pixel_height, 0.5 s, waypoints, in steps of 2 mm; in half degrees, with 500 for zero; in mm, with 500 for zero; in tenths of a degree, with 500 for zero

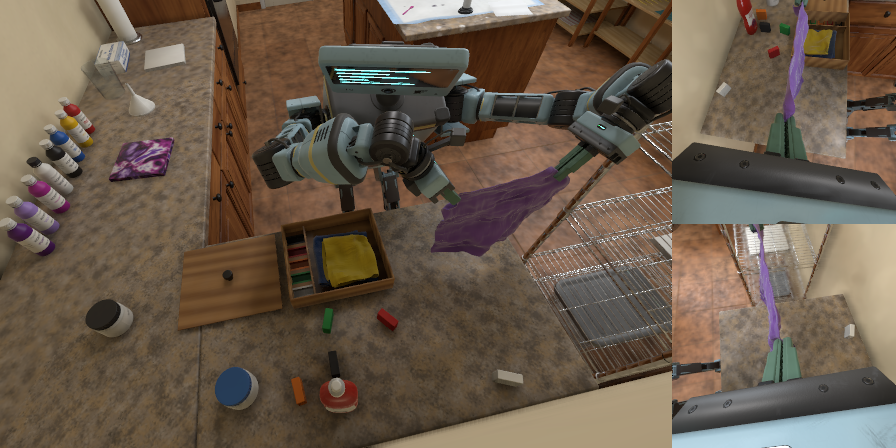R 216 527 429, 67 74 -3, 17 -20 -97, 1. L 451 524 483, -59 76 -27, -18 20 96, 3. Base. Camera 1763, -4 82 57, 100 5 0

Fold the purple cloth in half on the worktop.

R441182616502501506499 L542162614504500497501 B500500500
